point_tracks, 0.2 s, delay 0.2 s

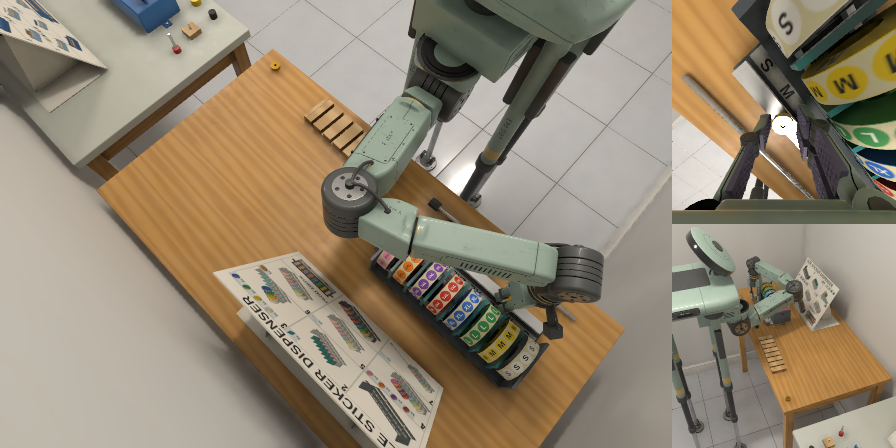R 364 157 839, 3 34 94, -99 13 -1, 33. Base. Camera 904, -3 -34 -94
0: (538.0, 289.0, 0.726)
1: (525.1, 298.0, 0.839)
2: (499.8, 301.5, 0.839)
base: (0.000, 0.000, 0.000)

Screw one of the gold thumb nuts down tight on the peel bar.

0: (537.8, 289.2, 0.727)
1: (517.6, 289.0, 0.847)
2: (506.8, 310.8, 0.833)
